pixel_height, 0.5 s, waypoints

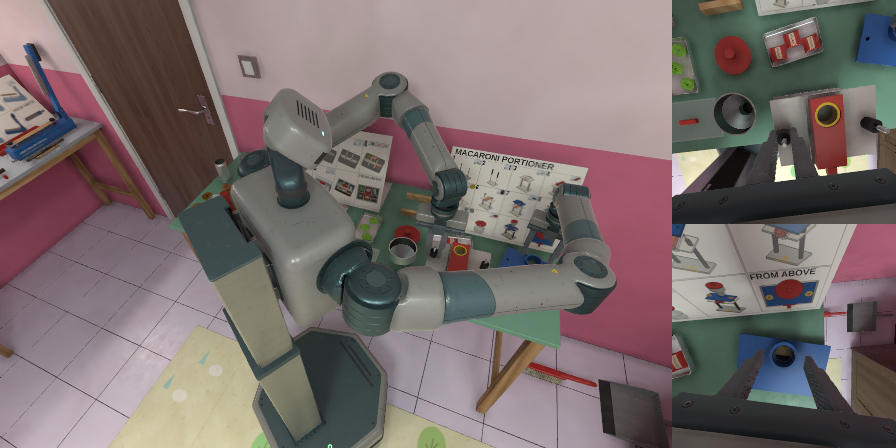R 598 928 690, 0 100 0, 81 0 -59, 69. L 238 817 638, 0 100 0, 93 0 -36, 21. Base. Camera 987, -5 73 69, 100 7 0

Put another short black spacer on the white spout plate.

R537254062 L433251165501500501523 B500500500
